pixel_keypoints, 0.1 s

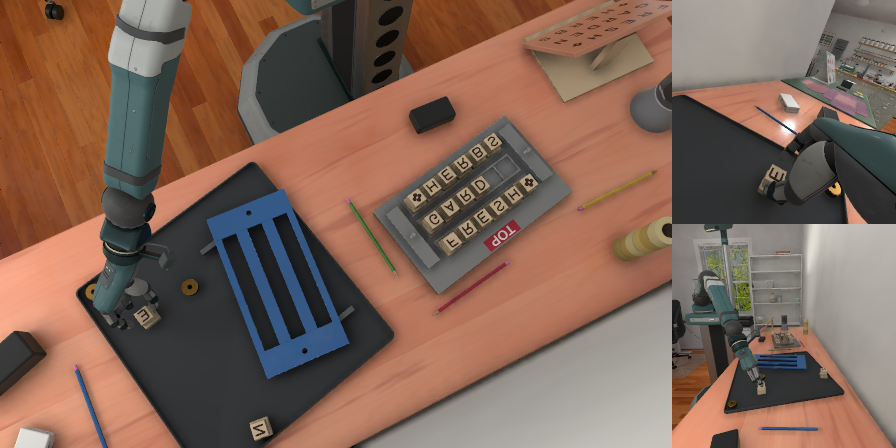R -347 159 1035, 23 53 81, -76 62 -19, 22, tips 15 22 125, 15 73 126, 6 44 74. Base. Camera 1849, 0 -24 -97

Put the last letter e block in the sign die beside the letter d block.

R269586515313624511298642513t500507499i500493499m500500499 B500500500
